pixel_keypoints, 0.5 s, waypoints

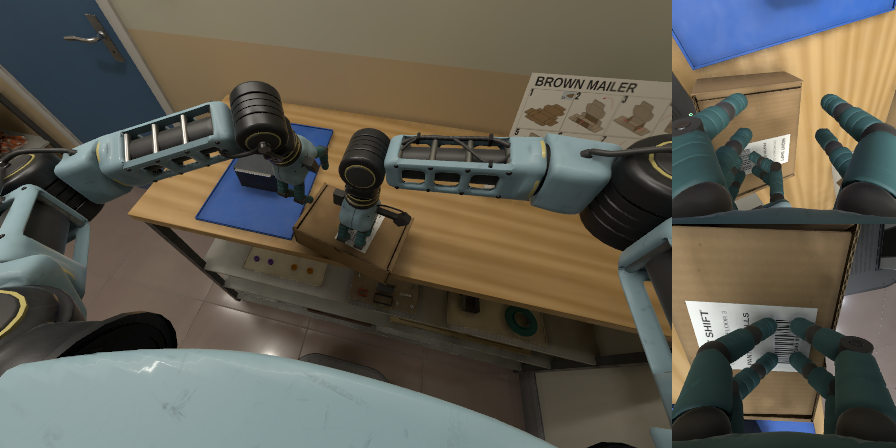R 47 21 558, 2 51 86, -43 78 -46, 11, tips 19 -14 131, 19 13 131, -19 13 131, -19 -14 131. L -57 -96 543, 19 18 97, 41 -91 8, 63, tips 19 40 131, 19 -40 131, -19 -39 131, -19 39 131. Base. Head 14 57. Camera 1427, 0 -54 -84

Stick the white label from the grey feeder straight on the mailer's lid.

R527461489526499496518522485t500494501i500507501m500509501r500494501 L451395499481403499463460500t500500500i500500500m500500500r500500500 B500500500
